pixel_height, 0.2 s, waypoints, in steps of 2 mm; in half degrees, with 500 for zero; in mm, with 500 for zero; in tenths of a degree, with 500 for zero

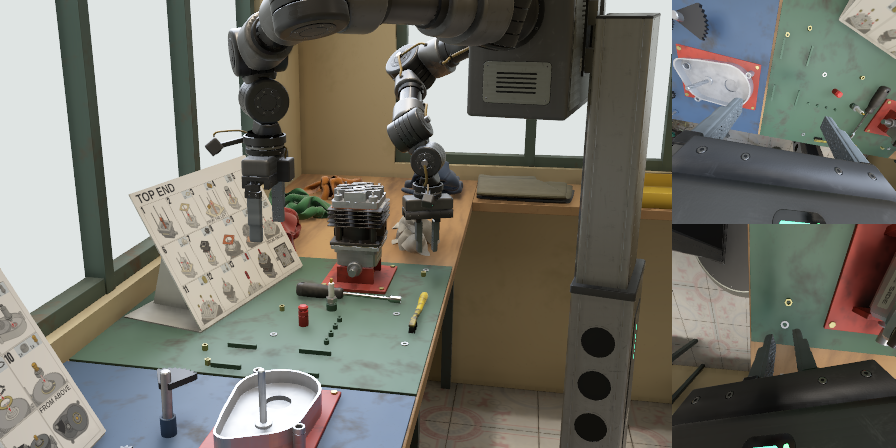R 206 568 1751, 0 100 0, -99 0 -12, 25. L -119 366 1261, 0 100 0, 23 0 97, 110. Base. Camera 1435, 0 28 96, 100 1 0

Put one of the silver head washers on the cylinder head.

R425255421 L267223534 B500500500
